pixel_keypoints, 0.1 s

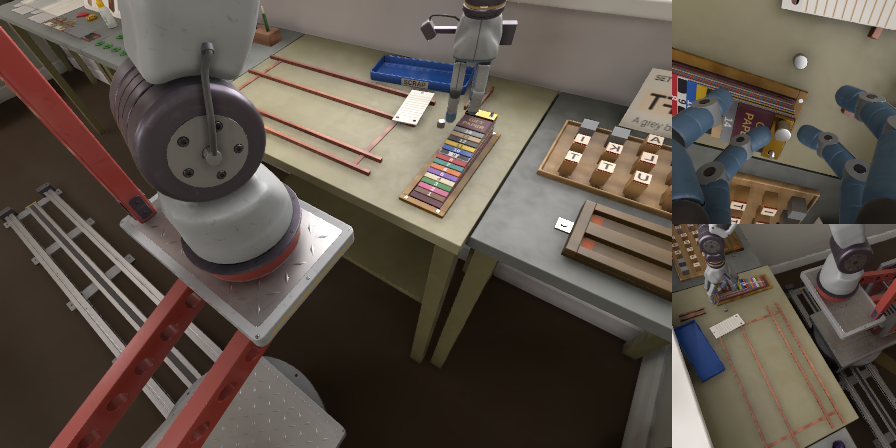R 241 -233 617, 12 61 78, 30 -77 56, 83, tips 19 -49 147, 18 50 147, -18 19 146, -18 -20 146. Base. Camera 1225, -11 -61 -78

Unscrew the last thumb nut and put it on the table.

R642210506611331522643291492t500500500i500500500m500500500r500499499 B500500500
